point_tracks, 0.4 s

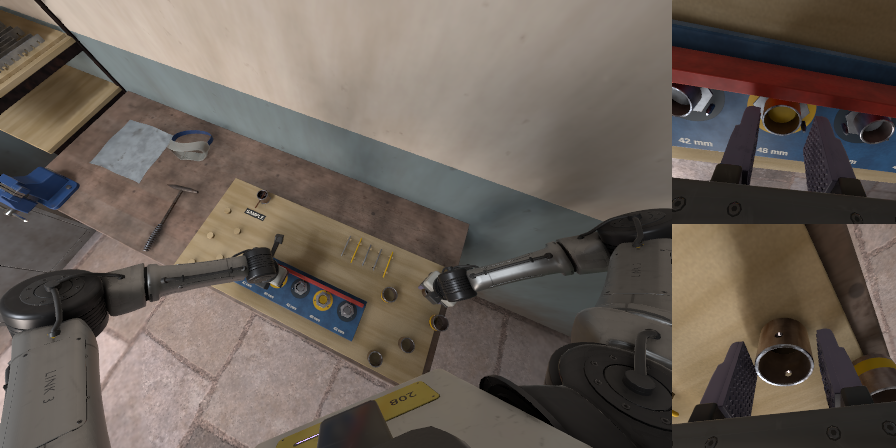R 311 220 757, 0 37 93, 70 67 -26, 52. L -195 167 748, 0 36 93, 91 39 -15, 38. Base. Head -19 69. Camera 829, 0 -36 -93
0: (446.6, 286.1, 0.645)
1: (421.5, 282.2, 0.766)
2: (439.2, 298.5, 0.747)
10: (264.1, 268.2, 0.636)
11: (282.6, 278.7, 0.743)
12: (266.9, 271.1, 0.752)
base: (0.000, 0.000, 0.000)
head: (-0.331, 1.201)

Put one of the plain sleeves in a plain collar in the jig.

0: (446.7, 286.1, 0.645)
1: (421.6, 282.2, 0.766)
2: (439.3, 298.4, 0.747)
10: (296.6, 262.4, 0.617)
11: (310.7, 274.1, 0.725)
12: (294.2, 266.3, 0.734)
